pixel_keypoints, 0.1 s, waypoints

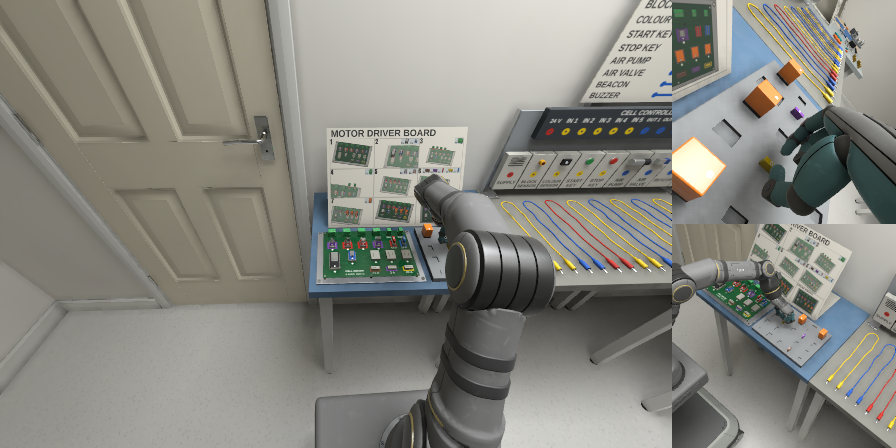R 323 56 707, 0 74 67, 100 -2 2, 7, tips 14 26 90, 15 53 92, 6 37 62. Base. Camera 550, 0 -74 -67

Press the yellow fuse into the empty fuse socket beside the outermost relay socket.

R625484516608532514614532513t500501500i500500500m500500500 B500500500
